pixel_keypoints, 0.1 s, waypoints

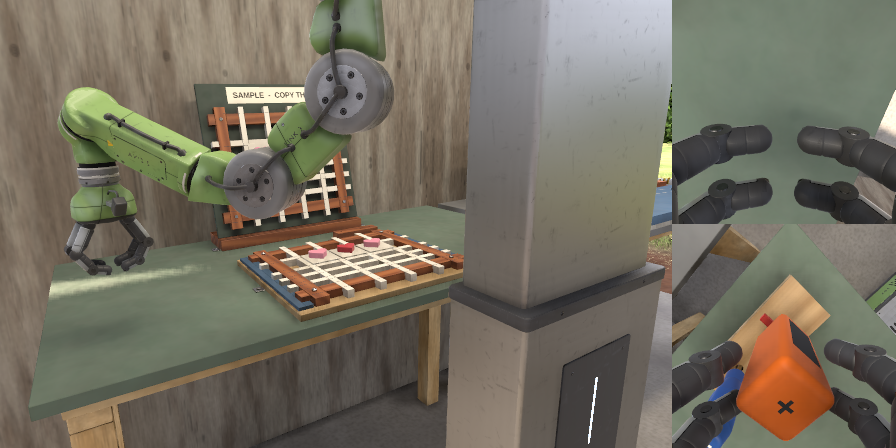R 591 -144 1218, 3 97 24, -25 24 -94, 52, tips 19 -34 146, 18 34 147, -18 34 147, -18 -34 146. L -378 80 745, 3 97 24, -74 18 -65, 14, tips 19 15 131, 18 -15 131, -18 -15 131, -18 15 130. Base. Camera 1210, -3 -97 -24

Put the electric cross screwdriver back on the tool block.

R715327489709393487713396493t500500500i500500500m500500500r500500500 L268465500266572498291564502t500500500i500500500m500500500r500500500 B500500500
